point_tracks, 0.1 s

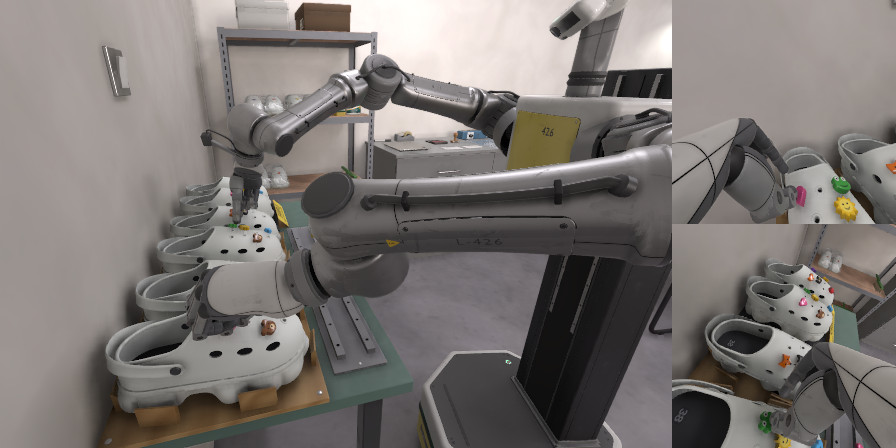R -242 -15 818, -15 99 3, -13 -5 99, 10, tips 16 33 133, 16 72 136, 7 47 80, -11 43 71. L -158 130 444, -47 65 60, 87 21 45, 8, tips 16 -35 132, 16 -72 135, 7 -47 80, -11 -44 71. Camera 430, -1 -92 -39
0: (243.3, 168.2, 0.815)
1: (235.3, 216.9, 0.804)
2: (237.4, 216.6, 0.833)
3: (0.016, 0.033, 0.133)
4: (0.016, 0.072, 0.136)
5: (0.007, 0.047, 0.080)
6: (-0.011, 0.043, 0.071)
10: (243.9, 269.7, 0.372)
11: (227.3, 321.2, 0.451)
12: (205.6, 319.5, 0.438)
13: (0.016, -0.035, 0.132)
14: (0.016, -0.072, 0.135)
15: (0.007, -0.047, 0.080)
16: (-0.011, -0.044, 0.071)

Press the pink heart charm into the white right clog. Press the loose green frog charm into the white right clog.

0: (242.3, 170.7, 0.816)
1: (234.7, 219.6, 0.800)
2: (237.6, 218.8, 0.842)
3: (0.014, 0.021, 0.136)
4: (0.016, 0.073, 0.136)
6: (-0.011, 0.044, 0.071)
10: (241.2, 275.5, 0.377)
11: (231.3, 326.3, 0.459)
12: (197.3, 323.8, 0.439)
13: (0.013, -0.019, 0.135)
14: (0.016, -0.073, 0.135)
